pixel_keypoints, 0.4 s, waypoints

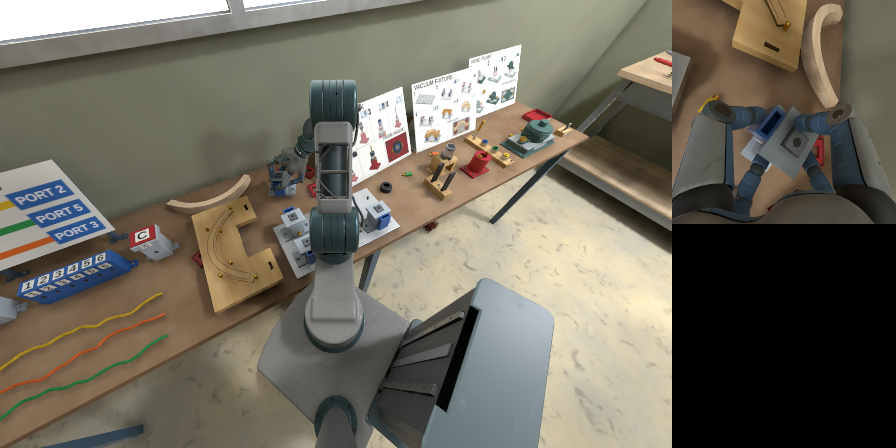R -221 -179 888, -61 45 64, -1 -82 57, 70, tips 0 -44 157, 31 0 153, 0 45 157, -36 0 155. Base. Head -55 55. Camera 1545, 0 -57 -82

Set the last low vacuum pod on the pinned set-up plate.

R462390419443426446451406437t500517495i492500498m500473491r514500496 B500500500
